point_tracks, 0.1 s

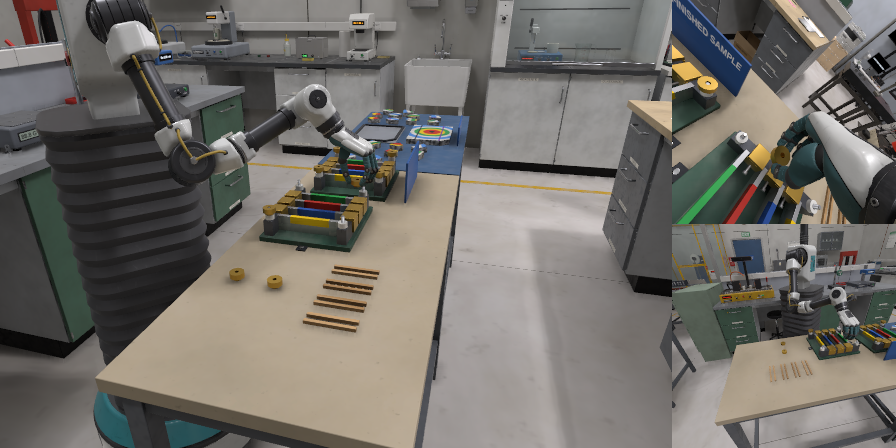R 54 -113 1188, 2 90 43, 100 1 -7, 24, tips 14 26 124, 21 66 125, 4 65 126, -12 59 121, -28 61 109. Base. Camera 1381, -1 -90 -43
0: (356.5, 131.1, 1.137)
1: (347.7, 178.0, 1.190)
2: (365.3, 178.1, 1.187)
3: (0.014, 0.026, 0.124)
4: (0.021, 0.066, 0.125)
5: (0.004, 0.065, 0.126)
6: (-0.012, 0.059, 0.121)
7: (-0.028, 0.061, 0.109)
base: (0.000, 0.000, 0.000)

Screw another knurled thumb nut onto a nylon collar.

0: (357.4, 129.8, 1.147)
1: (351.8, 177.0, 1.195)
2: (362.7, 175.7, 1.202)
3: (0.015, 0.036, 0.123)
4: (0.020, 0.060, 0.124)
5: (0.004, 0.061, 0.124)
